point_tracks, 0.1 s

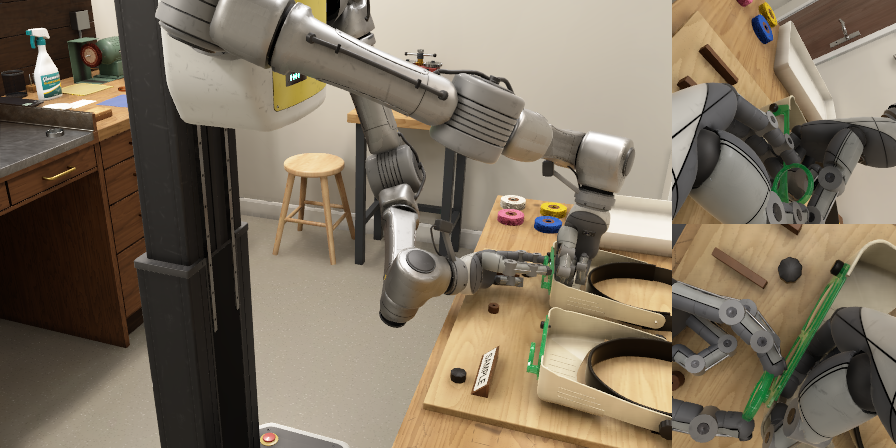R 376 107 1129, -39 83 -40, 17 49 85, 0, tips 18 39 122, 19 62 124, 7 48 71, -11 45 64. L 351 74 1138, 97 6 -25, -25 7 -96, 29, tips 14 -24 134, 26 -70 135, 7 -69 135, -11 -47 60. Base. Camera 1466, 0 -91 -40
0: (574.5, 227.4, 1.177)
1: (557.9, 283.9, 1.120)
2: (556.5, 288.8, 1.137)
3: (0.018, 0.039, 0.122)
4: (0.019, 0.062, 0.124)
5: (0.007, 0.048, 0.071)
6: (-0.011, 0.045, 0.064)
10: (469.2, 261.1, 1.168)
11: (541.2, 268.0, 1.114)
12: (540.0, 264.3, 1.162)
13: (0.014, -0.024, 0.134)
14: (0.026, -0.070, 0.135)
15: (0.007, -0.069, 0.135)
16: (-0.011, -0.047, 0.060)
base: (0.000, 0.000, 0.000)

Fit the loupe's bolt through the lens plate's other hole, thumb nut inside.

0: (573.5, 227.9, 1.179)
1: (557.5, 283.8, 1.120)
2: (556.1, 288.9, 1.137)
3: (0.017, 0.043, 0.121)
4: (0.019, 0.059, 0.123)
5: (0.007, 0.048, 0.073)
10: (468.6, 261.0, 1.166)
11: (540.5, 268.3, 1.119)
12: (539.9, 263.5, 1.151)
13: (0.008, -0.051, 0.125)
14: (0.023, -0.052, 0.128)
15: (0.007, -0.063, 0.133)
16: (-0.011, -0.047, 0.059)
